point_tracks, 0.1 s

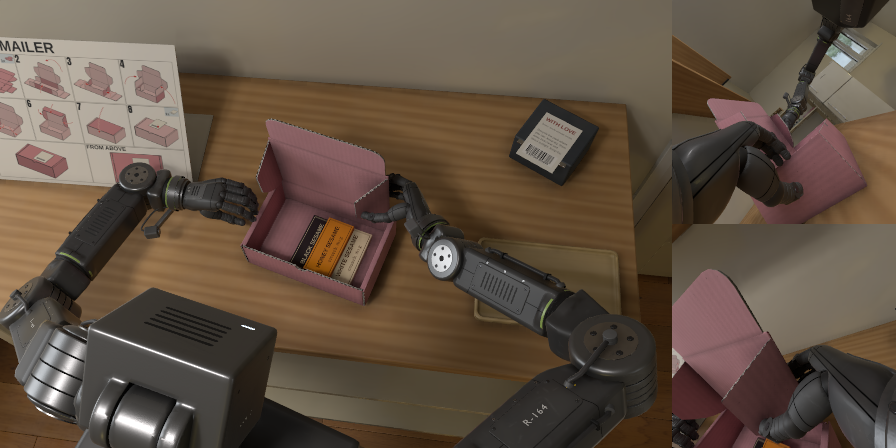R 65 -45 1137, -83 -6 55, 34 -85 41, 52, tips 12 5 104, 18 70 105, 4 69 105, -10 70 102, -23 71 92. L -167 -10 1224, 78 41 47, -59 25 77, 30, tips 13 -18 105, 17 -60 105, 3 -61 105, -11 -61 102, -23 -63 92. Base. Camera 1140, -6 -45 -89
0: (437.0, 200.1, 1.071)
1: (366.1, 214.8, 1.122)
2: (379.2, 179.6, 1.152)
3: (0.012, 0.005, 0.104)
4: (0.018, 0.070, 0.105)
5: (0.004, 0.069, 0.105)
6: (-0.010, 0.070, 0.102)
7: (-0.023, 0.071, 0.092)
10: (186.7, 189.6, 1.168)
11: (238.1, 220.9, 1.243)
12: (251.3, 214.0, 1.205)
13: (0.013, -0.018, 0.105)
14: (0.017, -0.060, 0.105)
15: (0.003, -0.061, 0.105)
16: (-0.011, -0.061, 0.102)
17: (-0.023, -0.063, 0.092)
base: (0.000, 0.000, 0.000)

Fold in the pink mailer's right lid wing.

0: (431.6, 194.5, 1.077)
1: (361.8, 208.3, 1.129)
2: (373.6, 176.3, 1.156)
3: (0.012, 0.014, 0.104)
4: (0.018, 0.068, 0.105)
5: (0.004, 0.068, 0.105)
6: (-0.010, 0.066, 0.102)
7: (-0.023, 0.068, 0.092)
10: (188.4, 191.5, 1.172)
11: (240.6, 222.0, 1.244)
12: (250.1, 217.2, 1.217)
14: (0.017, -0.053, 0.104)
15: (0.004, -0.050, 0.101)
